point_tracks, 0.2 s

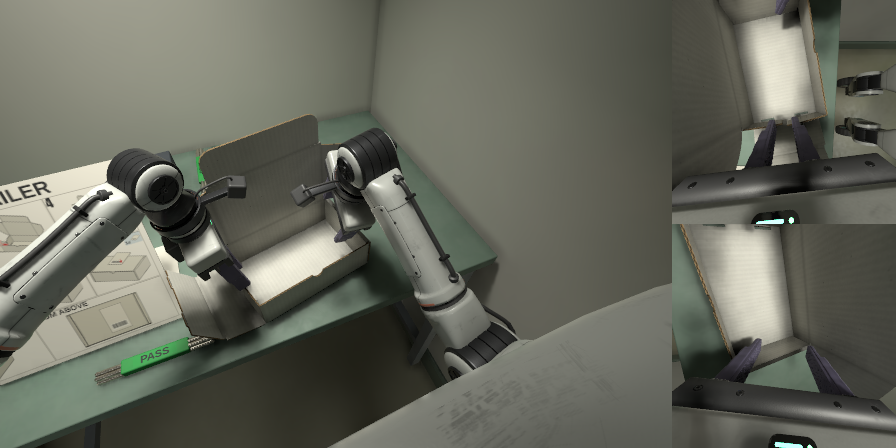R -2 -16 657, -16 26 95, -24 -95 22, 83. L -178 92 586, 16 55 82, 53 65 -54, 29. Base. Head -24 50. Camera 581, 0 -64 -76
0: (345.4, 194.7, 0.542)
1: (340.4, 239.2, 0.645)
2: (328.3, 191.6, 0.668)
10: (204.3, 239.9, 0.487)
11: (241.9, 283.9, 0.572)
12: (232.0, 263.7, 0.599)
base: (0.000, 0.000, 0.000)
head: (-0.421, 0.872)

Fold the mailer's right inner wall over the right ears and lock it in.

0: (344.8, 195.1, 0.544)
1: (339.9, 239.4, 0.647)
2: (327.8, 191.9, 0.670)
10: (205.3, 244.6, 0.496)
11: (241.5, 288.1, 0.580)
12: (231.3, 267.4, 0.608)
head: (-0.418, 0.872)
